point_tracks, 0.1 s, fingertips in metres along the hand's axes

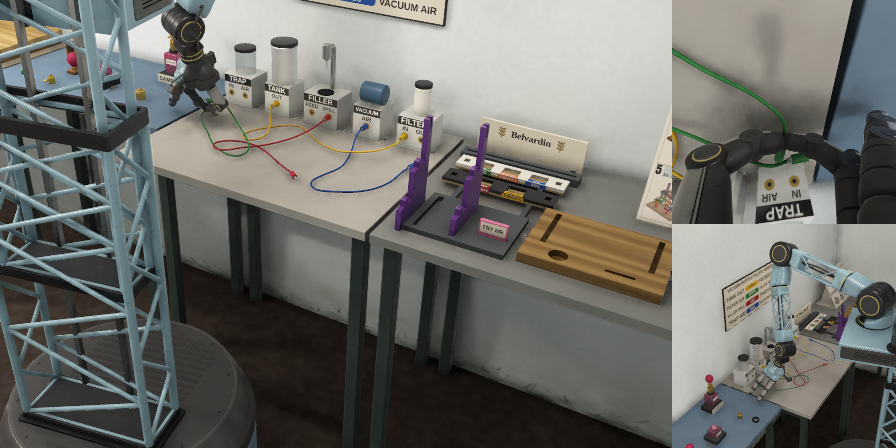R -343 -307 2041, 9 63 77, -79 -43 43, 0, tips 0 -12 157, 30 108 170, 0 8 160, -30 96 176. Camera 830, 3 -86 -52
0: (197.0, 74.0, 1.948)
1: (209.9, 110.1, 2.037)
2: (204.6, 107.4, 2.045)
3 thumb: (0.000, -0.012, 0.157)
4 index: (0.030, 0.108, 0.170)
5 middle: (0.000, 0.008, 0.160)
6 ring: (-0.030, 0.096, 0.176)

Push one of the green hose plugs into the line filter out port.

0: (198.9, 67.2, 1.930)
1: (210.3, 103.4, 2.020)
2: (204.4, 100.8, 2.028)
3 thumb: (0.000, 0.004, 0.147)
4 index: (0.030, 0.108, 0.171)
5 middle: (0.000, -0.018, 0.142)
